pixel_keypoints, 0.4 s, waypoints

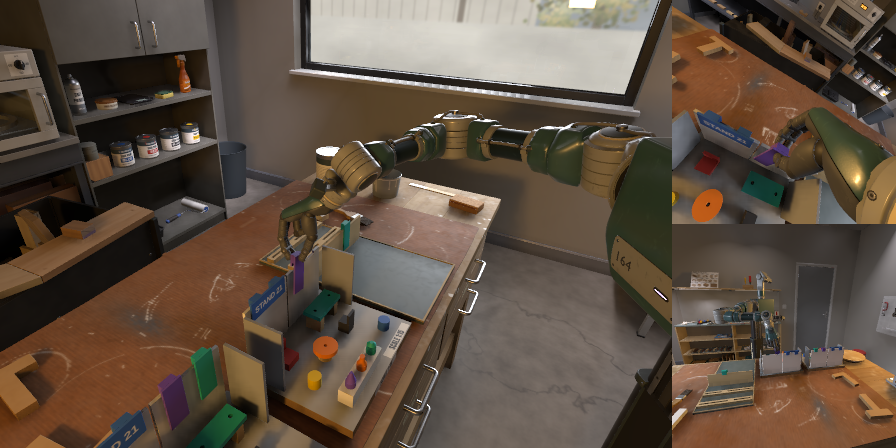R -80 61 823, -9 94 32, -88 -22 41, 10, tips 15 34 124, 24 60 125, 7 60 125, -10 42 56, -22 41 51. Base. Camera 656, 2 -87 -49

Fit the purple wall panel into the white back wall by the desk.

R463464507463549509455545504t501511496i499493498m499493497r500500500l501499501 B500500500
